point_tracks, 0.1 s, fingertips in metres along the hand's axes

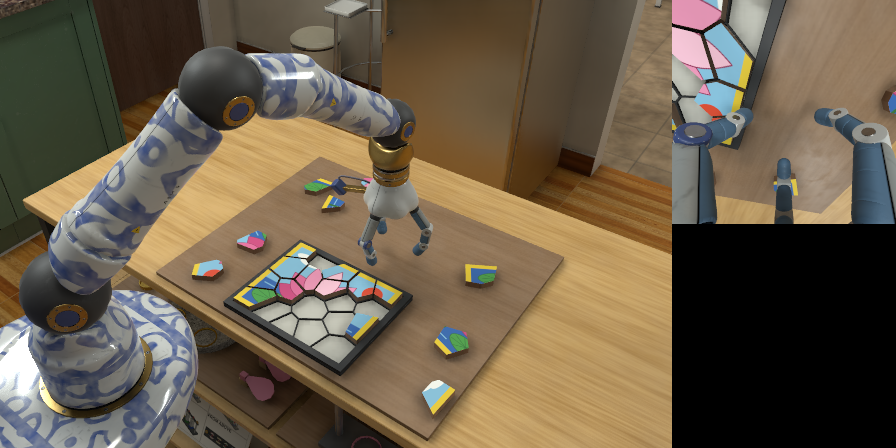R 97 36 1180, 5 76 65, 71 -49 52, 79, tips 0 -47 147, 41 24 147, -41 24 147. Base. Camera 828, -2 -78 -62
0: (389.9, 189.8, 1.102)
1: (370.7, 257.5, 1.154)
2: (407.6, 229.6, 1.205)
3 thumb: (0.000, -0.047, 0.147)
4 index: (0.041, 0.024, 0.147)
5 middle: (-0.041, 0.024, 0.147)
base: (0.000, 0.000, 0.000)

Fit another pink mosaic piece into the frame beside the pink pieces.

0: (392.2, 168.3, 1.153)
1: (379.2, 237.4, 1.197)
2: (401.2, 205.6, 1.264)
